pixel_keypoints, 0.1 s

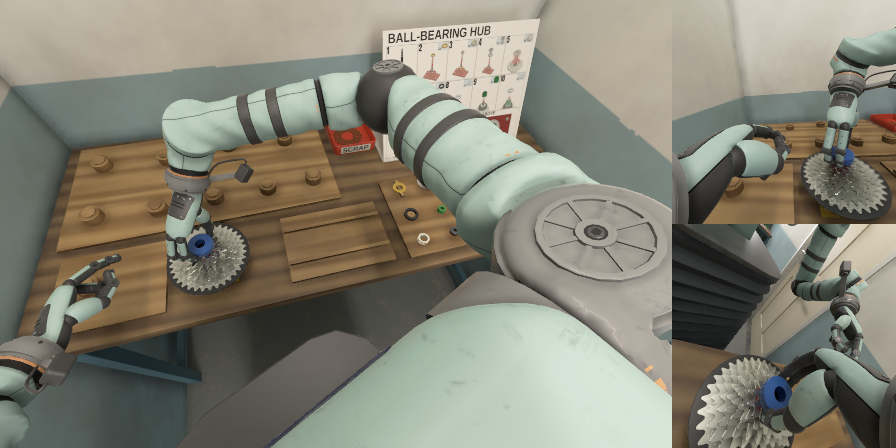R -246 37 528, -4 53 85, -40 77 -50, 37, tips 12 14 104, 18 64 105, 3 64 105. L -317 101 441, 43 -6 90, 60 77 -23, 0, tips 27 -66 80, 24 -92 102, 4 -34 54. Base. Camera 578, 5 -54 -84

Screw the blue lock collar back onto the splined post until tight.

R337470502375518489354538514t502513497i499490498m501496500 L179638501t500500500i500501500m500500500 B500500500
